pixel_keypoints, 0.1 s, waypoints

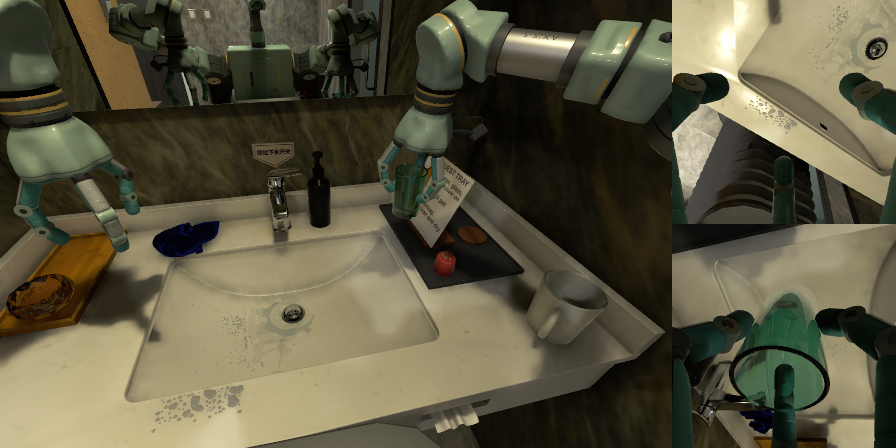R 138 -72 560, -6 73 68, -49 57 -66, 50, tips 0 -33 146, 30 16 146, -28 16 146. L -327 4 418, 0 81 59, 16 -58 80, 88, tips 0 52 147, 45 -26 147, -45 -26 147. Base. Head -10 36. Camera 503, 0 -81 -59

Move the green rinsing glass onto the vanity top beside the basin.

R554425405547498414535526424t500510497i487492496m511494496 L223381501297471504235542496t500500501i500500500m499500500 B500500500 E505501
